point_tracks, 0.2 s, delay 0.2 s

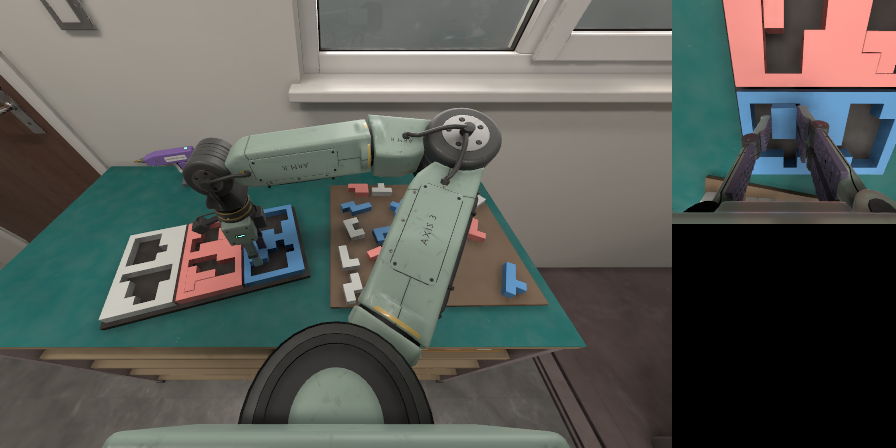R -192 69 540, 0 64 77, -27 -74 62, 31. Base. Head 0 50. Camera 517, 0 -64 -77
0: (239.2, 218.9, 0.448)
1: (256.1, 260.4, 0.524)
2: (255.0, 243.1, 0.556)
base: (0.000, 0.000, 0.000)
head: (0.001, 0.875)

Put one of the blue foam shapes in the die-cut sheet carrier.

0: (239.8, 220.9, 0.454)
1: (256.3, 261.5, 0.531)
2: (255.2, 244.6, 0.562)
head: (0.003, 0.873)
